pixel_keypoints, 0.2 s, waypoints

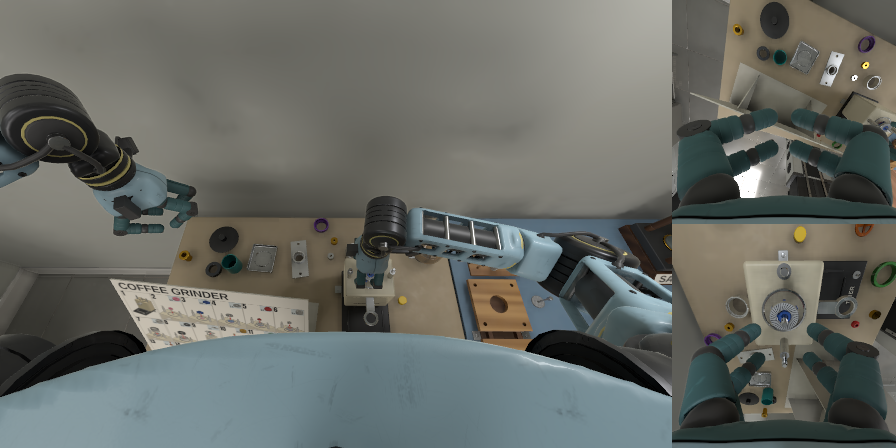R 69 105 589, -4 48 88, 0 88 -48, 47, tips 19 -31 131, 19 32 131, -19 30 131, -19 -30 131. L -299 -4 452, 0 47 88, 94 -30 16, 11, tips 19 14 109, 19 -13 109, -19 -13 109, -19 13 109. Base. Head 0 62. Camera 1524, 0 -47 -88

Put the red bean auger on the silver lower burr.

R537531477527543479529581484t500500500i500500500m500500500r500500500 L287434500343493499329498501t500500499i500500500m500500500r500500500 E500500
